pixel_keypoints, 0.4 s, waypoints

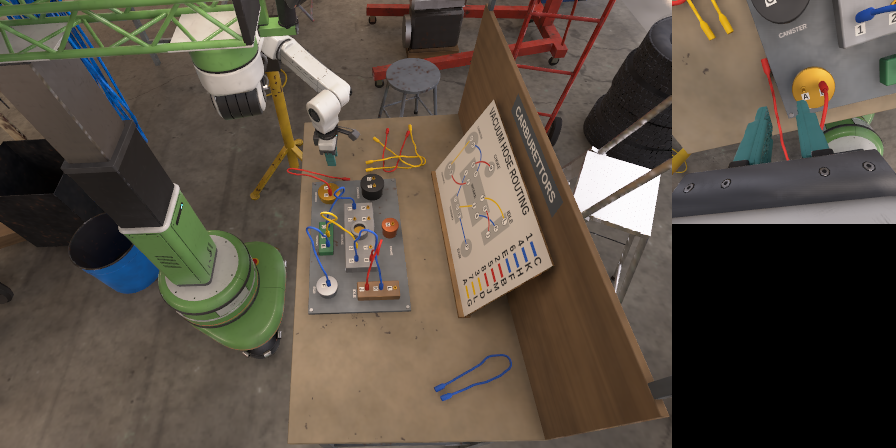R -12 -221 1288, 11 48 87, -12 87 -47, 30. Base. Camera 1125, -7 -55 -84

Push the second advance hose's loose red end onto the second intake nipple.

R478366545494392532495408531 B500500500
